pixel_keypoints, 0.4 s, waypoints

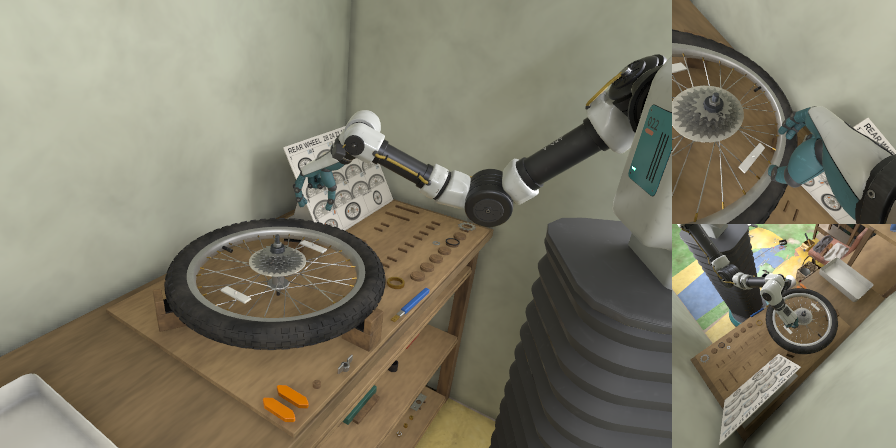R -50 -52 1167, -4 89 45, -93 -19 30, 52, tips 15 13 124, 24 80 125, 7 80 125, -10 40 66, -21 39 60. Base. Camera 1477, 4 -89 -45

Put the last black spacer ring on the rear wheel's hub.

R479398499493472498464463500t500500500i500500500m500500500l500500500 B500501469
